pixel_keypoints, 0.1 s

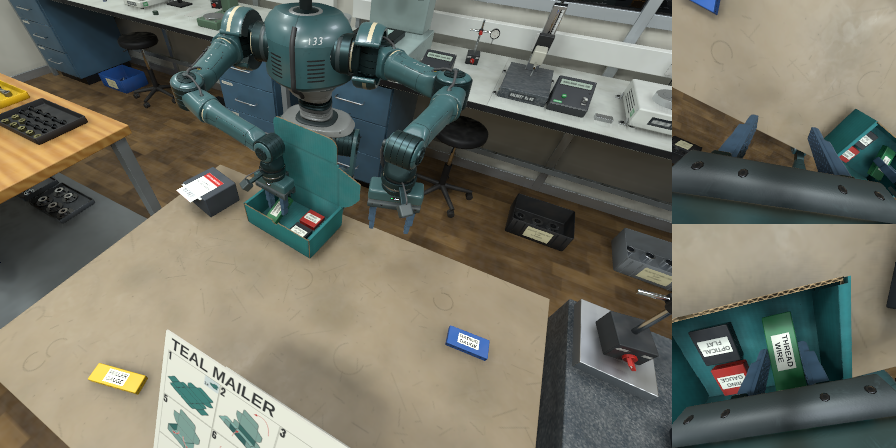R -174 -51 959, -3 68 73, -82 -43 37, 40. L 125 2 748, -1 67 74, -98 -15 13, 70. Base. Camera 719, 3 -68 -74

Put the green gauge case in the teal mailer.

R439429513449481514437470511 L559442500 B500500500
